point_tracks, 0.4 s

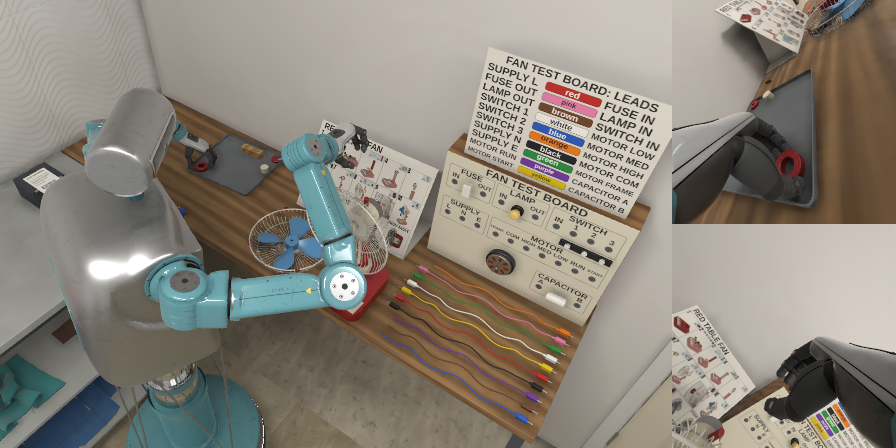R 45 -163 1303, 42 40 82, 40 -89 22, 34, tips 15 23 125, 21 71 125, 4 71 126. L -484 -210 1967, -3 70 71, -100 4 -8, 39, tips 16 -19 124, 21 -72 125, 4 -73 125. Base. Camera 1281, 2 -70 -71
0: (332.6, 127.4, 1.205)
1: (349.2, 164.2, 1.297)
2: (358.1, 144.9, 1.309)
3: (0.015, 0.023, 0.125)
4: (0.021, 0.071, 0.125)
5: (0.004, 0.071, 0.126)
10: (195.4, 137.7, 1.881)
11: (192.3, 165.0, 1.964)
12: (208.9, 164.5, 1.969)
13: (0.016, -0.019, 0.124)
14: (0.021, -0.072, 0.125)
15: (0.004, -0.073, 0.125)
base: (0.000, 0.000, 0.000)

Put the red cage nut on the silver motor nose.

0: (332.5, 127.3, 1.205)
1: (349.1, 164.2, 1.297)
2: (358.1, 144.8, 1.310)
10: (195.2, 126.1, 1.840)
11: (194.2, 154.4, 1.923)
12: (206.8, 154.0, 1.927)
13: (0.016, -0.030, 0.122)
14: (0.021, -0.065, 0.124)
15: (0.004, -0.069, 0.124)
